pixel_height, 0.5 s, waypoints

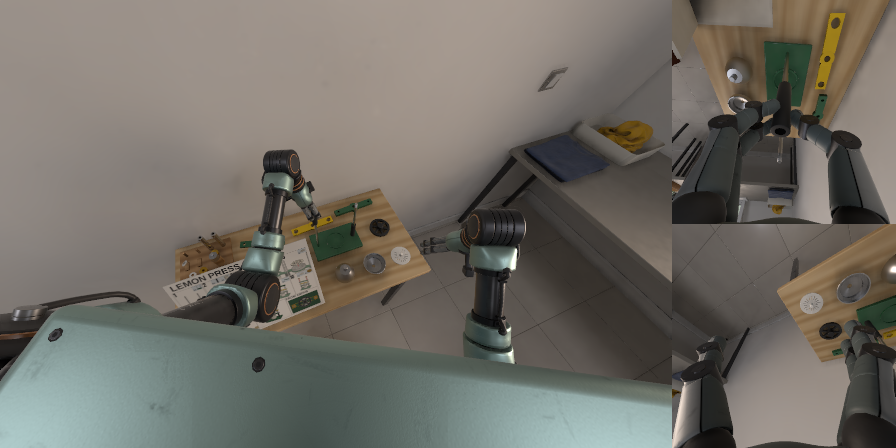R 328 580 276, 14 96 26, -98 11 13, 126, tips 0 -75 146, 12 74 147, -12 74 147. L -77 622 440, 25 97 6, -36 3 93, 8, tips 0 13 145, 12 -13 146, -12 -12 146. Base. Camera 892, 0 85 53, 100 0 0

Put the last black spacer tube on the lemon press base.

R450249313i500500500m500500500 L315229147500500500492t500487494i500513495m500510496
